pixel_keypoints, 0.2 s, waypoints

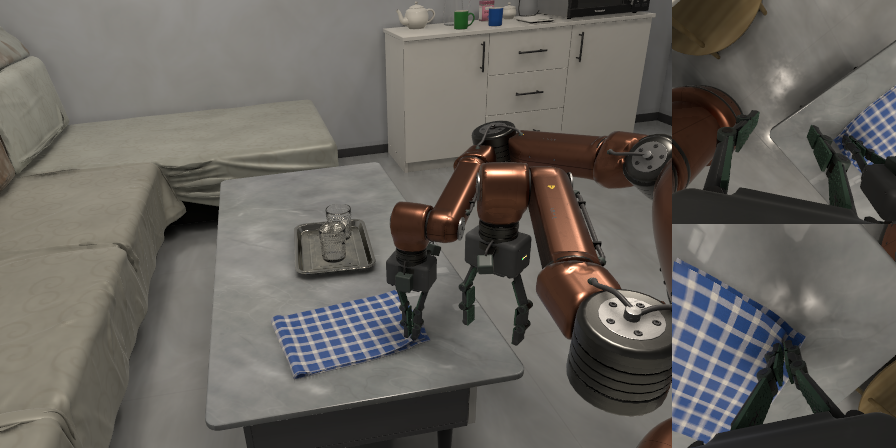R 169 234 1244, 7 90 44, 88 15 -45, 5. L 282 179 1009, 7 90 43, -73 -25 64, 85. Camera 786, -7 -90 -43

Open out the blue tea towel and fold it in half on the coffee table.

R574587500570654499579657501 L658561500
